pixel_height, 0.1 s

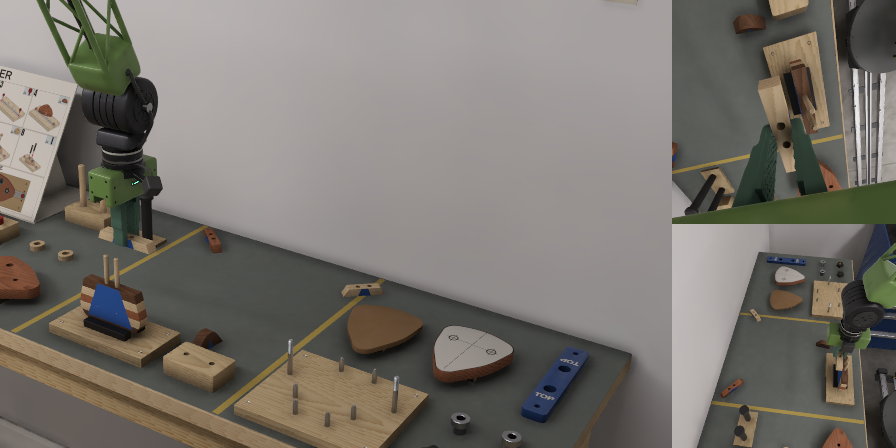R -311 720 1500, 0 100 0, -51 1 -86, 17. Base. Camera 883, 2 41 91, 100 -4 0

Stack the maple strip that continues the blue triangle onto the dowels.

R123242163500499500483 B500500500
